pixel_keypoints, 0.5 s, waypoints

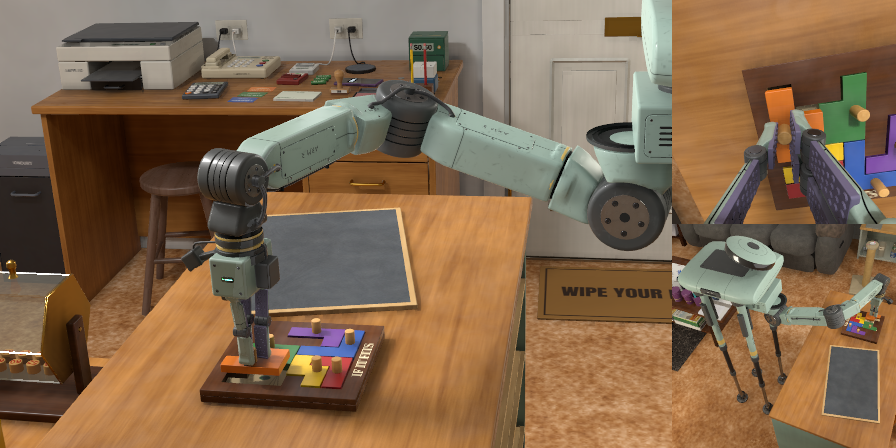R -116 169 1494, 6 93 36, 37 -36 86, 12. Base. Camera 757, -6 -93 -36

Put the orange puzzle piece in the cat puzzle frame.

R408586506413710509419700502 B500500500
